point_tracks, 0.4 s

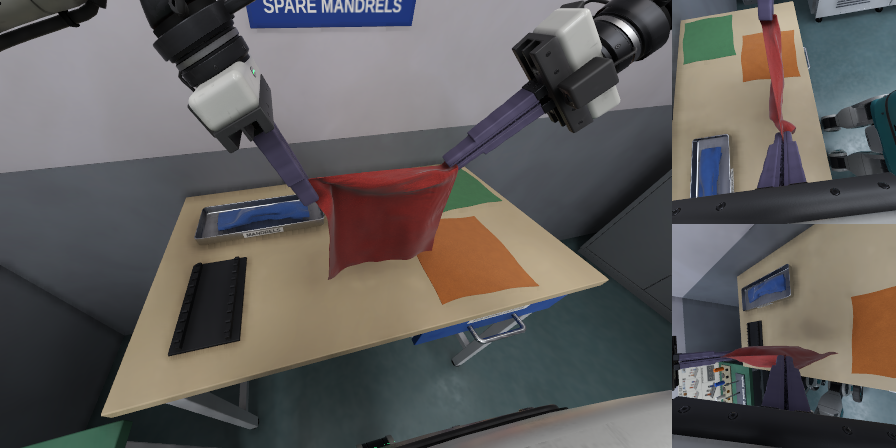R 183 -99 343, -63 54 55, 77 48 42, 2. L -42 -44 323, 39 60 70, 23 68 -70, 2. Base. Head -12 44. Camera 1326, 0 -72 -69
0: (544.5, 90.6, 0.277)
1: (450.4, 154.1, 0.339)
2: (458.2, 162.6, 0.348)
10: (252.3, 114.2, 0.239)
11: (307.3, 196.7, 0.316)
12: (305.2, 187.9, 0.331)
base: (0.000, 0.000, 0.000)
head: (-0.209, 0.768)

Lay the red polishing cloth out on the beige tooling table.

0: (550.7, 101.1, 0.278)
1: (456.6, 163.4, 0.339)
2: (463.5, 170.9, 0.347)
10: (257.0, 94.9, 0.219)
11: (309.7, 189.9, 0.297)
12: (307.5, 181.7, 0.311)
head: (-0.207, 0.768)
